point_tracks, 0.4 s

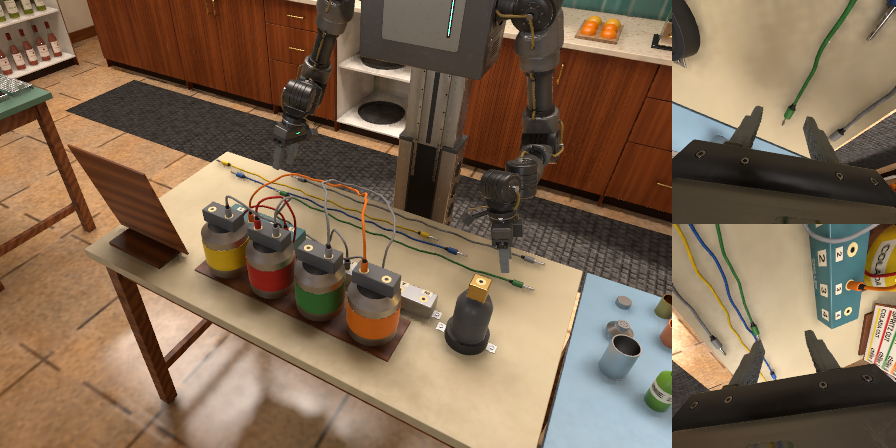R -155 -182 1440, -26 82 50, -51 32 -80, 57. L 434 95 1239, 21 89 40, 37 -45 81, 57. Base. Camera 935, 0 -77 -63
0: (291.5, 124.2, 1.380)
1: (290.3, 158.8, 1.471)
2: (274.6, 164.5, 1.409)
10: (501.8, 218.1, 1.191)
11: (506.5, 252.5, 1.271)
12: (503.8, 268.2, 1.208)
base: (0.000, 0.000, 0.000)

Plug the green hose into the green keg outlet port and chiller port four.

0: (292.0, 146.5, 1.441)
1: (290.9, 169.7, 1.553)
2: (275.8, 180.6, 1.501)
10: (512.8, 225.2, 1.183)
11: (522.6, 255.8, 1.263)
12: (515.8, 274.1, 1.210)
